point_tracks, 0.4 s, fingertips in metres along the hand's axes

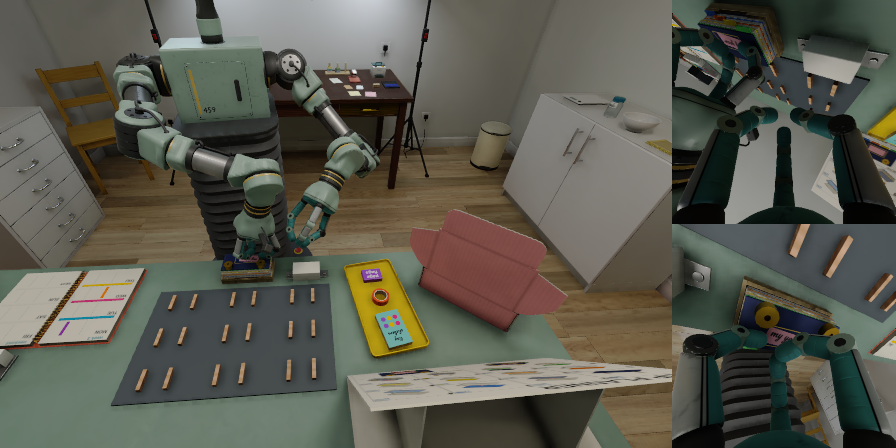R -223 78 796, -29 73 62, -96 -24 -16, 14, tips 0 -29 136, 6 -4 123, -7 -4 123. L -88 37 746, -47 87 -11, 63 42 65, 18, tips 0 17 146, 15 -9 146, -15 -9 147. Base. Camera 627, 1 -77 -64
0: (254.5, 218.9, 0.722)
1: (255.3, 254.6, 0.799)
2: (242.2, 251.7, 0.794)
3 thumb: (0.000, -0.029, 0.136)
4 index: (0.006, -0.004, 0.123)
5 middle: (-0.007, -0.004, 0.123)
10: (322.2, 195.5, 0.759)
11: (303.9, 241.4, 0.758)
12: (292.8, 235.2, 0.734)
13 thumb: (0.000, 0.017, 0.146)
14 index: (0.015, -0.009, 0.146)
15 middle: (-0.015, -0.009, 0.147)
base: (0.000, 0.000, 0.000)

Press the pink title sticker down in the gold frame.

0: (258.1, 221.8, 0.725)
1: (249.6, 255.2, 0.799)
2: (242.0, 252.8, 0.794)
3 thumb: (0.000, -0.017, 0.133)
4 index: (-0.009, -0.004, 0.109)
5 middle: (0.008, -0.004, 0.110)
10: (321.8, 195.4, 0.759)
11: (303.5, 241.3, 0.758)
12: (292.4, 235.2, 0.734)
14 index: (0.015, -0.008, 0.146)
15 middle: (-0.014, -0.008, 0.147)
